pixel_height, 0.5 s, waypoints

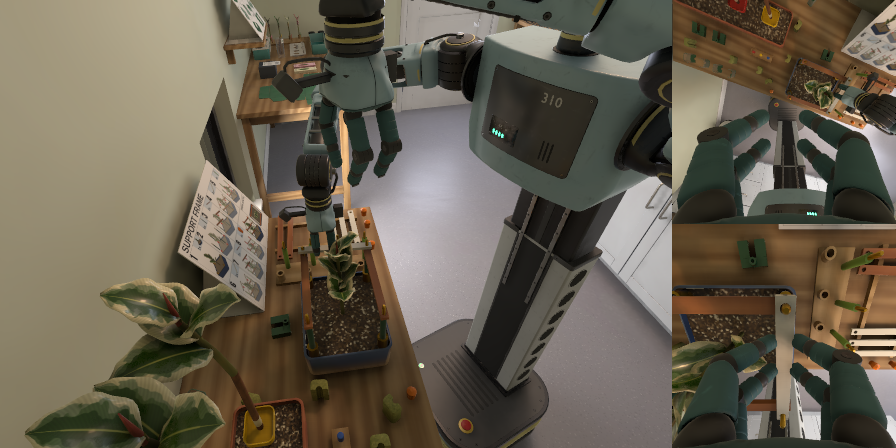R -66 620 641, 0 100 0, -13 0 99, 12, tips 18 -13 130, 19 15 131, -19 13 131, -19 -14 131. L 13 239 399, 0 100 0, -45 0 89, 30, tips 19 23 131, 19 -23 131, -19 -23 131, -19 23 131. Base. Camera 834, -4 65 76, 100 6 0

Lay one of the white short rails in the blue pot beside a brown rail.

R323250200500500501488t500518491i500470483m500468480r500531482 L357161595500500500499t500500499i500500500m500500500r500500500 B500500500
